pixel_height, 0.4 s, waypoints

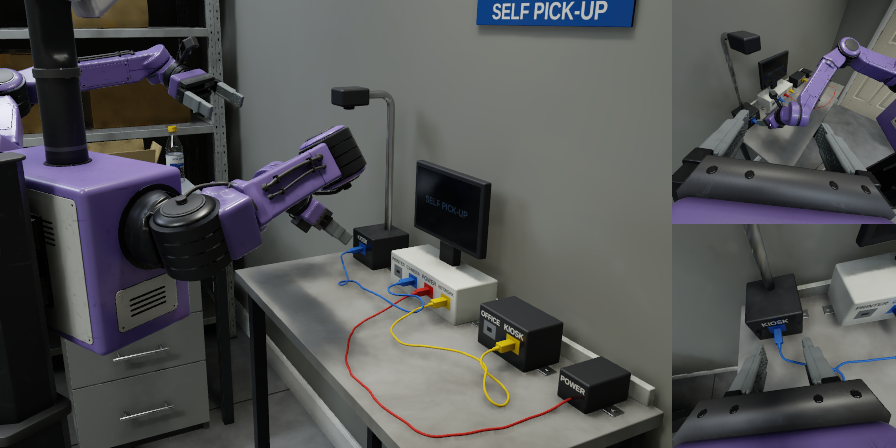R 8 472 1418, 67 66 34, 45 0 -89, 50. L -253 186 1471, 80 39 -45, -53 11 -84, 94. Camera 563, 0 30 95, 100 0 0

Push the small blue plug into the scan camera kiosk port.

R327231107488501523500 L222104377500500500500
